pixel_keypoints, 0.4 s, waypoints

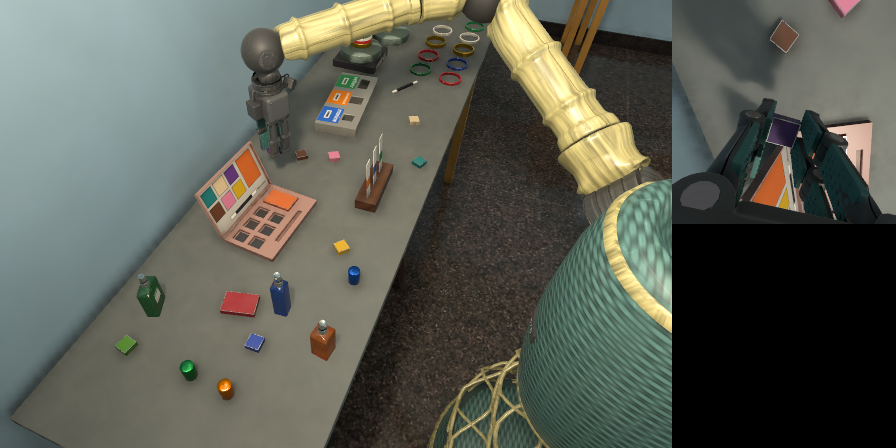R -142 -187 1110, 1 67 74, 63 58 -52, 27. Camera 795, 0 -67 -74

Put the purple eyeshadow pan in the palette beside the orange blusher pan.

R443332480446390483450406482
